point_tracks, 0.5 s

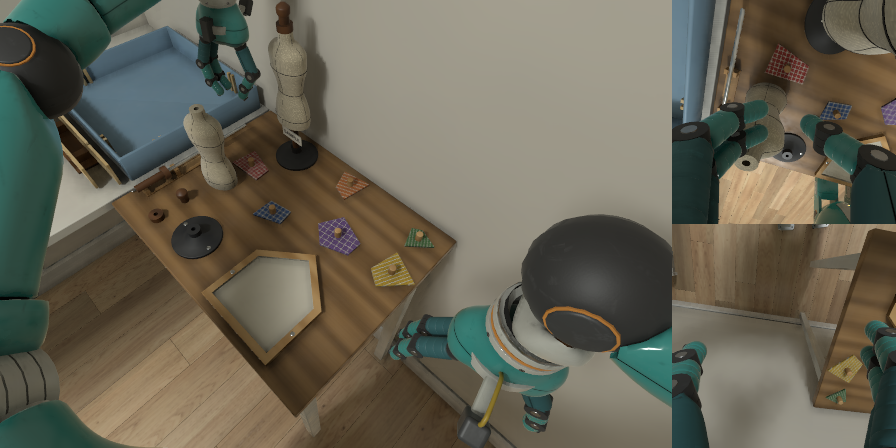R 137 165 390, -2 57 82, -85 -44 29, 126, tips 0 -75 146, 12 74 147, -12 74 147. L -191 -251 674, -7 62 78, 90 39 -22, 26, tips 0 22 146, 12 -21 147, -12 -21 147. Base. Camera 1418, 2 -57 -82
0: (509.0, 344.0, 0.292)
1: (532.2, 419.4, 0.368)
2: (401.6, 341.2, 0.411)
3: (0.000, -0.075, 0.146)
4: (0.012, 0.074, 0.147)
5: (-0.012, 0.074, 0.147)
10: (220.3, 18.0, 0.580)
11: (241.9, 90.6, 0.669)
12: (221.1, 83.0, 0.679)
13: (0.000, 0.022, 0.146)
14: (0.012, -0.021, 0.147)
15: (-0.012, -0.021, 0.147)
base: (0.000, 0.000, 0.000)

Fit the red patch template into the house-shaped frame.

0: (509.2, 343.9, 0.292)
1: (532.3, 419.3, 0.369)
2: (401.8, 341.1, 0.412)
10: (227.2, 42.2, 0.612)
11: (246.9, 108.5, 0.701)
12: (227.0, 101.0, 0.711)
13: (0.000, 0.023, 0.145)
